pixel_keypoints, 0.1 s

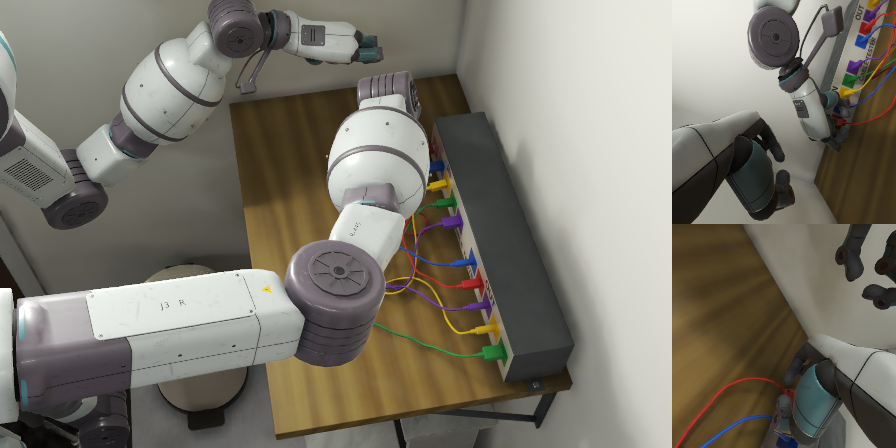R 148 -133 1527, 47 59 66, -17 -67 72, 9, tips 25 37 133, 27 79 135, 9 55 87. L 42 -299 1480, 48 0 88, -88 -3 48, 5, tips 24 -40 133, 27 -77 135, 9 -54 93. Base. Camera 1205, -1 -59 -81

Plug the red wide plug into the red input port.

R551328501580401499575384502t500500500i499500500m500500504 L490233500t500501500i500500500m500500500 B500500500
